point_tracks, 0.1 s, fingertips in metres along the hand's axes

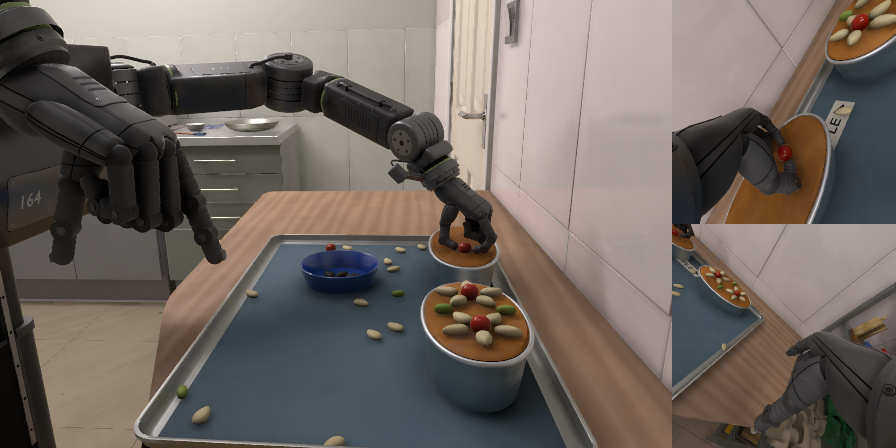R -126 16 340, 3 96 28, 100 -1 -7, 61, tips 12 -11 103, 13 89 104, 5 36 62, -8 33 55, -18 33 50. L 206 45 842, 2 96 28, -83 -14 54, 14, tips 14 -19 91, 15 -56 92, 5 -37 57, -8 -34 51, -18 -34 45. Base. Camera 1273, -2 -96 -28
0: (109.7, 51.1, 0.306)
1: (76.1, 249.0, 0.343)
2: (199.1, 248.6, 0.337)
3 thumb: (0.012, -0.011, 0.103)
4 index: (0.013, 0.089, 0.104)
5 middle: (0.005, 0.036, 0.062)
6 ring: (-0.008, 0.033, 0.055)
7 little: (-0.018, 0.033, 0.050)
10: (468.8, 176.8, 0.809)
11: (454.9, 249.7, 0.852)
12: (475.8, 253.4, 0.833)
13 thumb: (0.014, -0.019, 0.091)
14 index: (0.015, -0.056, 0.092)
15 middle: (0.005, -0.037, 0.057)
16 ring: (-0.008, -0.034, 0.051)
17 little: (-0.018, -0.034, 0.045)
base: (0.000, 0.000, 0.000)

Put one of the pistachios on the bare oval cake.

0: (109.9, 51.1, 0.306)
1: (76.3, 248.9, 0.343)
2: (199.1, 248.6, 0.337)
3 thumb: (0.012, -0.010, 0.104)
7 little: (-0.018, 0.033, 0.049)
10: (463.0, 167.4, 0.801)
11: (450.0, 241.2, 0.846)
12: (470.7, 244.9, 0.826)
13 thumb: (0.014, -0.020, 0.091)
14 index: (0.014, -0.057, 0.092)
15 middle: (0.005, -0.037, 0.062)
16 ring: (-0.008, -0.033, 0.054)
17 little: (-0.018, -0.034, 0.046)
